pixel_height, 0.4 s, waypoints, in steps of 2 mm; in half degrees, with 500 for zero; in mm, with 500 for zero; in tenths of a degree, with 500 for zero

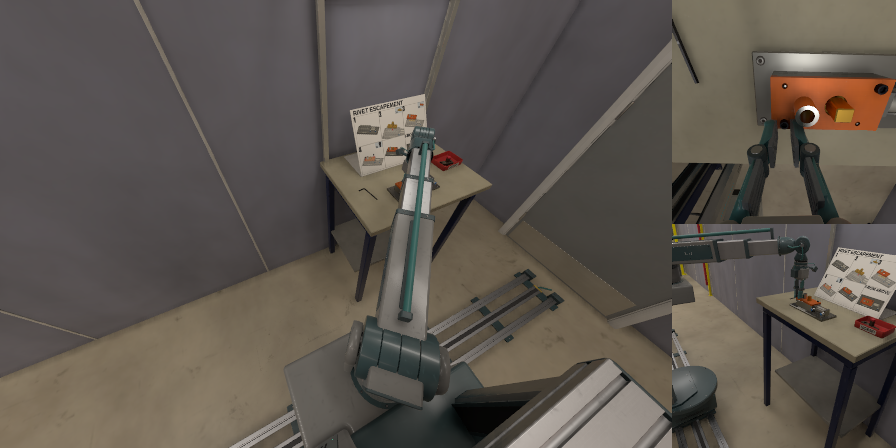R 305 644 743, 0 100 0, 87 0 49, 14. Base. Camera 1558, 0 77 64, 100 0 0

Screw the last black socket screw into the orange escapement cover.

R406186457500482500493 B500500500
